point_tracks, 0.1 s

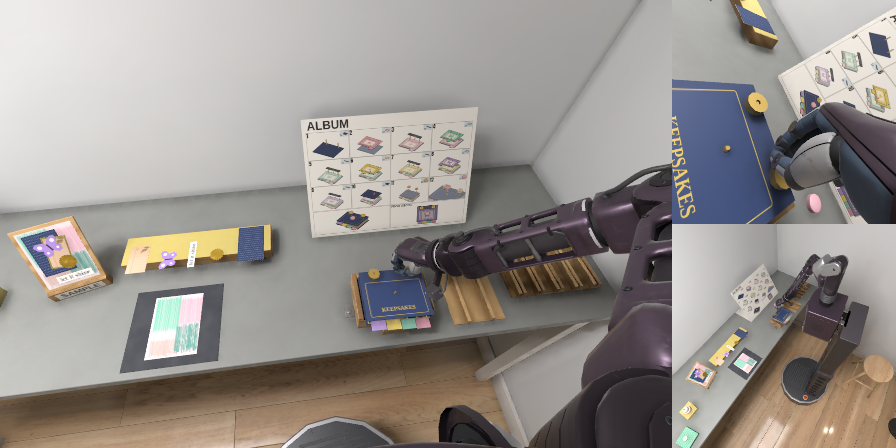R 150 103 723, 0 59 81, -68 -59 43, 0, tips 19 42 99, 19 48 105, 6 49 105, -9 36 47, -18 35 42. Base. Camera 1576, 0 -59 -81
0: (414.2, 240.3, 0.626)
1: (407.1, 273.4, 0.718)
2: (400.0, 267.4, 0.727)
3: (0.019, 0.042, 0.099)
4: (0.019, 0.048, 0.105)
5: (0.006, 0.049, 0.105)
6: (-0.009, 0.036, 0.047)
7: (-0.018, 0.035, 0.042)
base: (0.000, 0.000, 0.000)

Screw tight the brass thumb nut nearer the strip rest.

0: (413.9, 240.9, 0.626)
1: (407.0, 273.9, 0.718)
2: (399.9, 267.9, 0.727)
3: (0.013, 0.033, 0.103)
4: (0.020, 0.047, 0.105)
5: (0.005, 0.045, 0.104)
7: (-0.018, 0.034, 0.043)
base: (0.000, 0.000, 0.001)
